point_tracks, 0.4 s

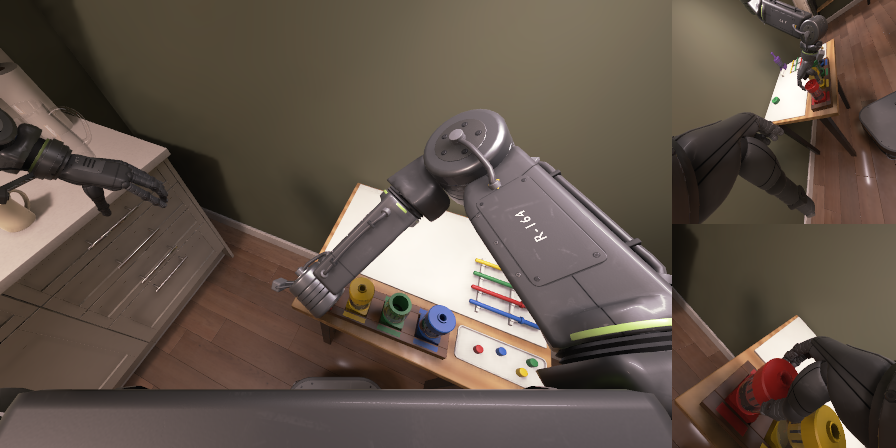R -24 128 624, -2 57 82, 23 -79 56, 52, tips 15 9 104, 19 74 105, 5 73 105, -8 36 47, -18 35 43. L -389 -33 498, -1 57 82, -97 21 -16, 81, tips 13 10 103, 18 -89 104, 3 -90 105, -11 -90 102, -24 -88 86. Base. Head 0 55. Camera 1558, 0 -57 -82
0: (324.3, 252.2, 0.525)
1: (321.2, 289.9, 0.604)
2: (328.7, 262.9, 0.644)
3: (0.015, 0.009, 0.104)
4: (0.019, 0.074, 0.105)
5: (0.005, 0.073, 0.105)
6: (-0.008, 0.036, 0.047)
7: (-0.018, 0.035, 0.043)
10: (84.6, 157.4, 0.399)
11: (104.7, 211.1, 0.490)
12: (161.4, 200.7, 0.506)
13: (0.013, 0.010, 0.103)
14: (0.018, -0.089, 0.104)
15: (0.003, -0.090, 0.105)
16: (-0.011, -0.090, 0.102)
17: (-0.024, -0.088, 0.086)
base: (0.000, 0.000, 0.000)
head: (0.000, 0.960)

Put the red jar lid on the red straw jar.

0: (323.5, 252.0, 0.528)
1: (321.3, 290.1, 0.605)
2: (328.5, 262.3, 0.647)
3: (0.015, 0.007, 0.104)
4: (0.020, 0.076, 0.105)
5: (0.005, 0.075, 0.105)
6: (-0.008, 0.036, 0.046)
10: (84.1, 157.6, 0.400)
11: (104.4, 211.3, 0.490)
12: (161.0, 200.9, 0.506)
